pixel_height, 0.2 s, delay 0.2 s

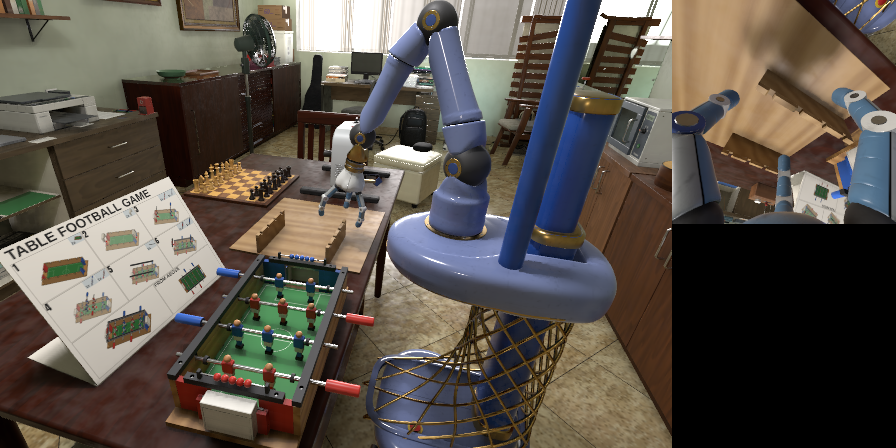R 35 504 1070, -19 98 5, -23 1 -97, 115, tips 0 -63 147, 58 33 147, -58 34 147. Base. Camera 620, 1 45 89, 100 -3 0

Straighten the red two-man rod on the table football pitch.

R344183206499500500502t500496500i500500500m500500500 B500500500
